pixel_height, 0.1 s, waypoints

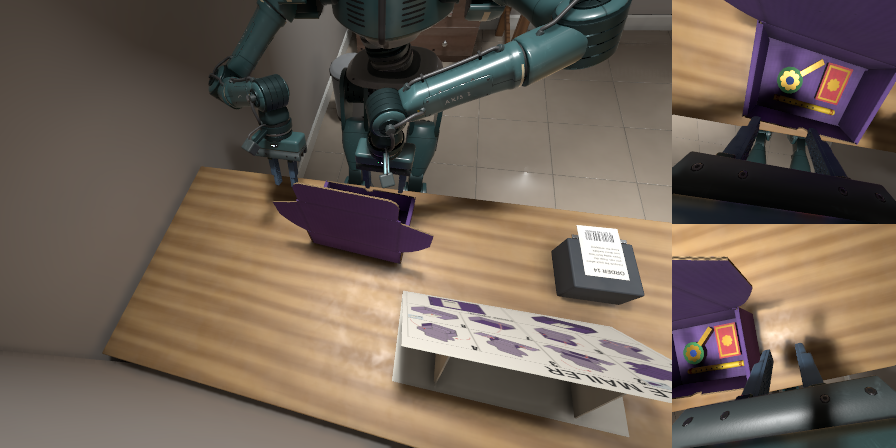R -200 592 447, -8 94 -32, -96 1 26, 32. L 34 583 407, 0 100 0, -96 0 26, 64. Base. Camera 726, -11 88 47, 99 13 0

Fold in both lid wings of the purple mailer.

R286179135499500500500 L383184143500500500500 B512529516
